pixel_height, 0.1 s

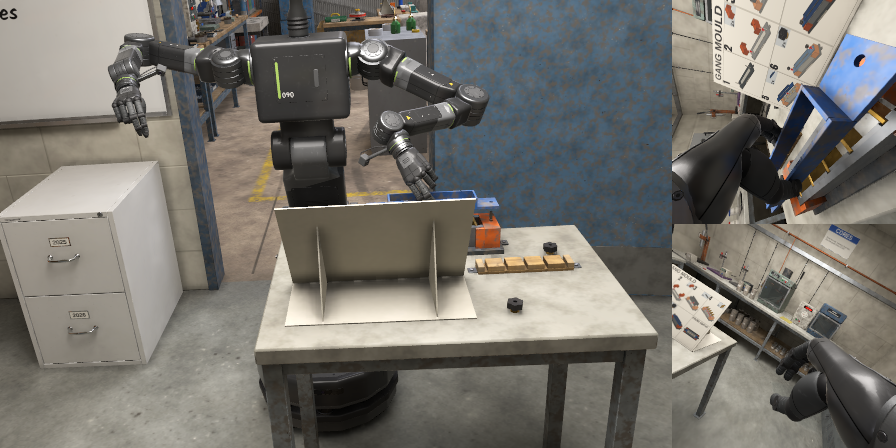R -540 418 1650, 25 89 -38, 13 -42 -90, 27, tips 14 26 125, 23 68 126, 6 67 125, -10 40 66, -21 39 59. L 203 626 1553, 58 82 -1, 3 0 100, 53, tips 15 -13 124, 24 -81 125, 6 -81 126, -10 -43 56, -22 -42 51. Base. Camera 765, -3 40 92, 100 7 0

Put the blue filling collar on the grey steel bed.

R143130347500500500501t500500500i500500499m499500500r500500499l500500500 L428199137500500500485t499472494i498513499m499514497r499500500l500500500 B500500500
